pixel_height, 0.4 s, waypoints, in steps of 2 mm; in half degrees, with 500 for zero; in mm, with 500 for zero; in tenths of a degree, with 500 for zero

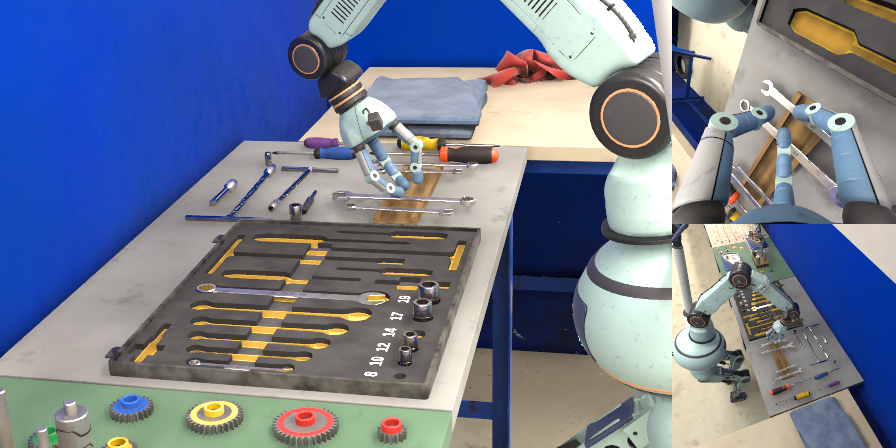R 85 560 1716, 52 84 -16, -81 54 24, 25, tips 0 -20 147, 18 10 147, -18 10 147. Base. Camera 1423, -2 34 94, 100 5 0

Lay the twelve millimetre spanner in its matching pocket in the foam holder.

R404200416500500500501i500500500m499501500 B500500500
